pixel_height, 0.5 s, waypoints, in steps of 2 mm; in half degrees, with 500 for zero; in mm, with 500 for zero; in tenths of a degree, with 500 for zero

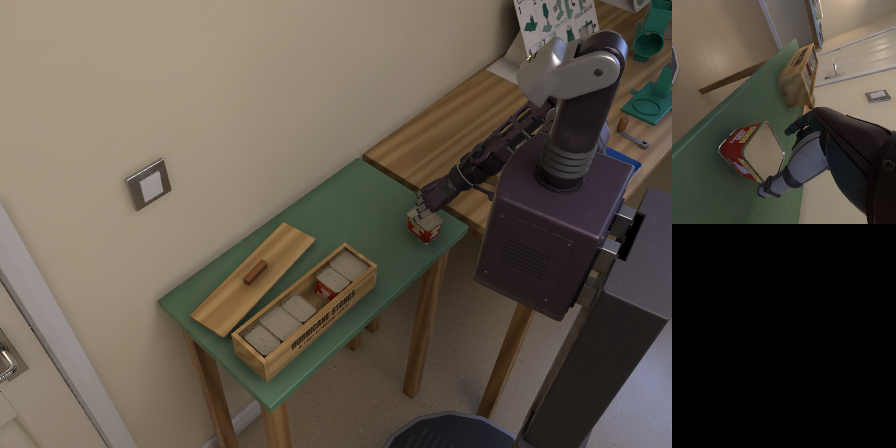R 220 1080 1033, -29 89 35, -77 0 -64, 49, tips 12 -3 105, 12 81 106, 5 36 62, -9 34 55, -18 32 50. Base. Camera 2039, 0 74 68, 100 0 0

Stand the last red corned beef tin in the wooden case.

R424216470500500500490t500507500i500493500m500500500l500500500 B500500500
